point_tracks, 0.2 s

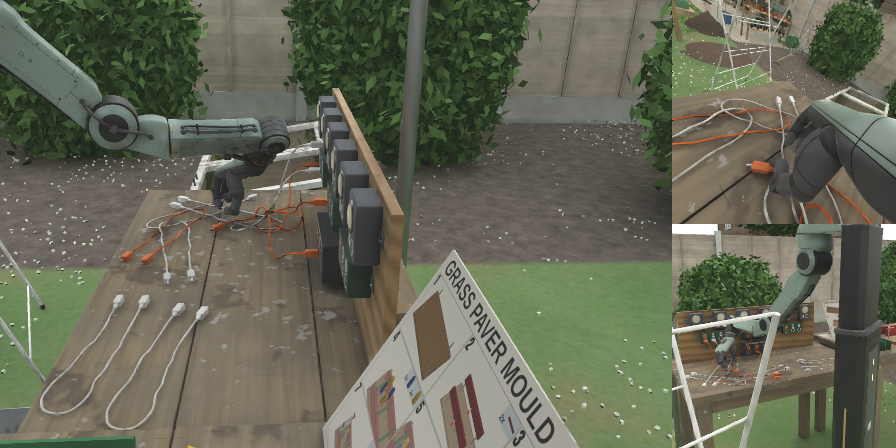R -281 -30 1560, -23 94 26, -56 -35 75, 15, tips 22 33 129, 23 80 131, 8 53 89, -13 48 80. Base. Camera 613, 3 -92 -38
0: (231.6, 164.8, 1.529)
1: (225.5, 213.3, 1.547)
2: (219.6, 208.7, 1.573)
3: (0.022, 0.033, 0.129)
4: (0.023, 0.080, 0.131)
5: (0.008, 0.053, 0.089)
6: (-0.013, 0.048, 0.080)
base: (0.000, 0.000, 0.000)

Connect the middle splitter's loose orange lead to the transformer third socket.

0: (231.2, 172.5, 1.520)
1: (224.1, 220.6, 1.542)
2: (218.0, 216.1, 1.563)
3: (0.023, 0.037, 0.128)
4: (0.024, 0.076, 0.130)
6: (-0.014, 0.048, 0.079)
